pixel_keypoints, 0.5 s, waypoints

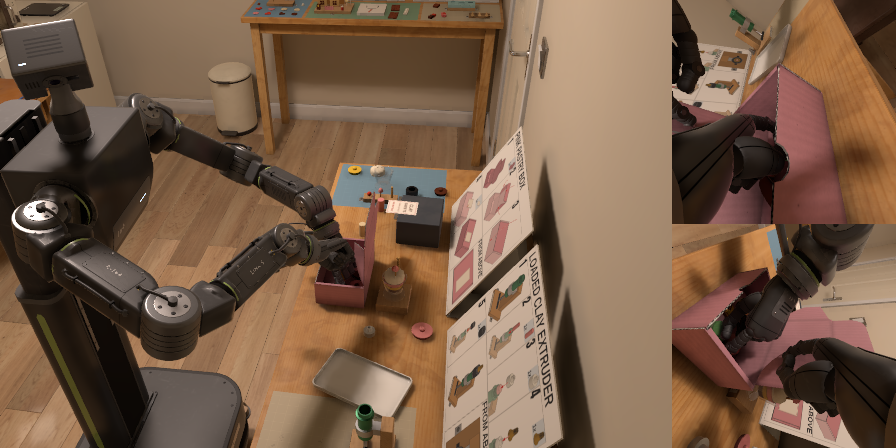R 26 108 1354, 64 71 30, 37 -63 69, 0, tips 27 66 79, 24 91 102, 5 34 54, -8 32 49, -18 32 46. L 19 135 1494, 29 71 64, -34 -55 77, 0, tips 28 -66 79, 24 -94 101, 4 -34 54, -8 -31 50, -18 -32 45. Base. Camera 1029, -4 -79 -61

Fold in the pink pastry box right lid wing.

R480514502514576501518566501t500500500i500501500m500500500r500500500l500500500 L492534501505580503508588503t500500500i502508502m500500500r500500501l500500500 B500500500
